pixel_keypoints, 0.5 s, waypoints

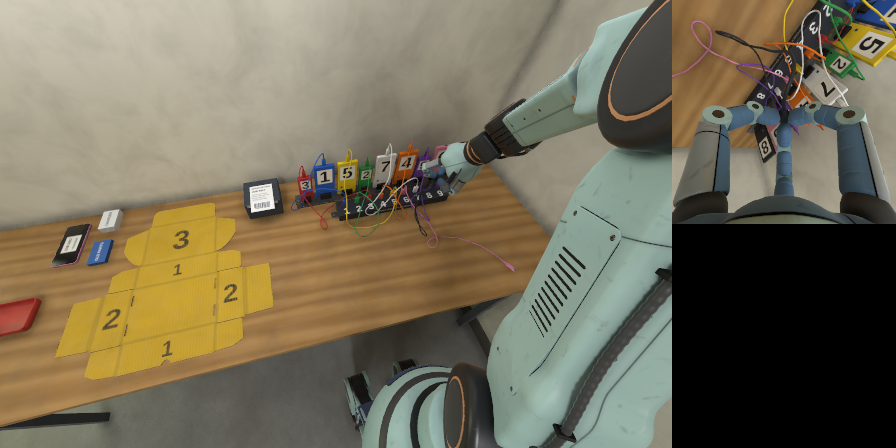R 274 -128 701, -18 17 97, -37 -92 9, 10, tips 0 -14 132, 12 7 132, -10 6 132. Base. Camera 1509, 0 -58 -82

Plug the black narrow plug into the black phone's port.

R628377504603402510597397503t500504498i497494496m499500501 B500500500
